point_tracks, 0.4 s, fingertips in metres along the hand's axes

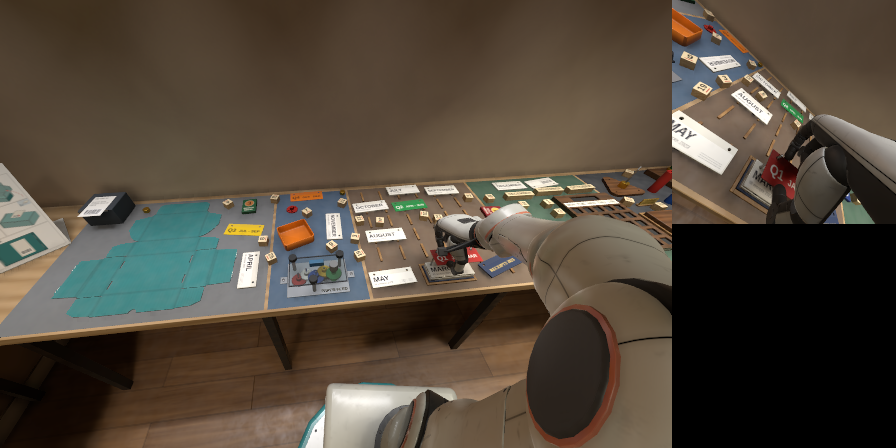R 326 97 743, 13 68 72, -9 -71 70, 29, tips 23 32 157, 23 101 159, 9 64 89, -14 61 80, -31 59 73. Base. Camera 1433, 0 -72 -69
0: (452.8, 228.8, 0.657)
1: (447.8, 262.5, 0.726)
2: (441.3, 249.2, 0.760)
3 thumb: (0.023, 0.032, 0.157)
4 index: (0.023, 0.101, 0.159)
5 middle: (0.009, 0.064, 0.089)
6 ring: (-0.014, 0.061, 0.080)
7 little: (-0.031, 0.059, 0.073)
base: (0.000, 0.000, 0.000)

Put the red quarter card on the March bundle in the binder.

0: (450.7, 233.6, 0.668)
1: (445.0, 264.2, 0.743)
2: (440.6, 255.0, 0.766)
3 thumb: (0.023, 0.040, 0.155)
4 index: (0.024, 0.094, 0.157)
6 ring: (-0.014, 0.061, 0.079)
7 little: (-0.030, 0.059, 0.073)
